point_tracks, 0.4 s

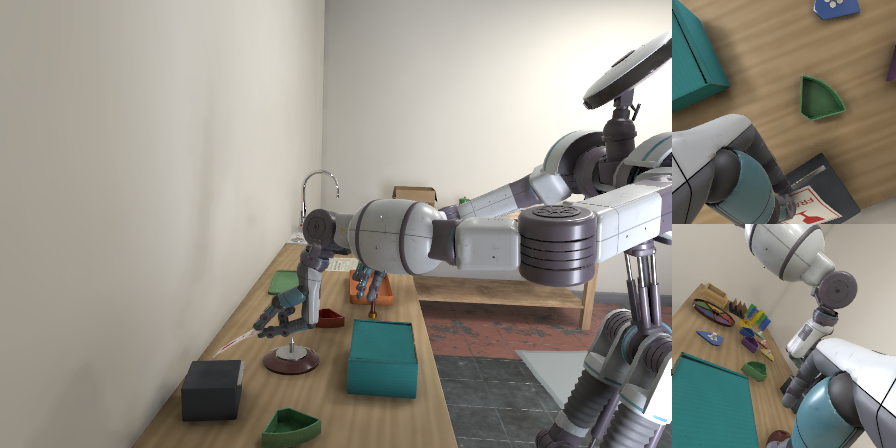R 78 179 1252, -27 95 -13, -44 -24 -86, 27, tips 22 25 153, 22 90 155, 8 54 91. L -153 223 1027, -87 49 2, -48 -85 -22, 0, tips 21 -48 153, 25 -63 154, 9 -56 78. Base. Camera 598, 3 -98 -20
0: (377.0, 247.5, 1.267)
1: (368.4, 292.8, 1.272)
2: (361.4, 290.7, 1.231)
3: (0.022, 0.025, 0.153)
4: (0.022, 0.090, 0.155)
5: (0.008, 0.054, 0.091)
10: (312.3, 300.2, 1.025)
11: (260.8, 323.6, 1.025)
12: (265.6, 331.1, 1.029)
13: (0.021, -0.048, 0.153)
14: (0.025, -0.063, 0.154)
15: (0.009, -0.056, 0.078)
base: (0.000, 0.000, 0.000)

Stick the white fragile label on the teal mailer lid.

0: (374.0, 245.9, 1.270)
1: (366.8, 291.8, 1.271)
2: (358.4, 288.6, 1.229)
3: (0.021, 0.022, 0.153)
4: (0.022, 0.093, 0.155)
5: (0.008, 0.055, 0.092)
10: (353.0, 286.7, 1.055)
11: (303.1, 308.2, 1.063)
12: (307.5, 315.6, 1.066)
13: (0.023, -0.061, 0.148)
14: (0.027, -0.051, 0.149)
15: (0.009, -0.055, 0.079)
